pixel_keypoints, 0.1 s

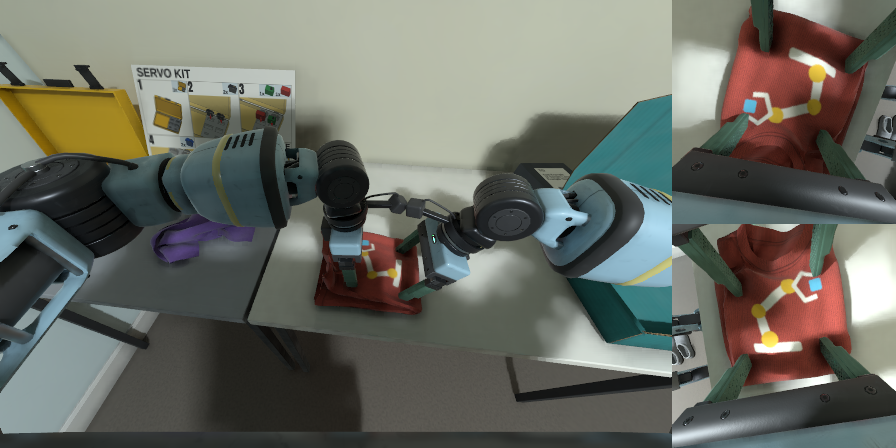R 137 93 450, -43 56 71, 12 -74 66, 95. L 36 70 458, 15 66 74, -12 75 -65, 95. Base. Head 0 49. Camera 423, 0 -66 -75

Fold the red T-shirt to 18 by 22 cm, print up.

R613523509569611502565533511 L508490502511588502515517502 B500500500
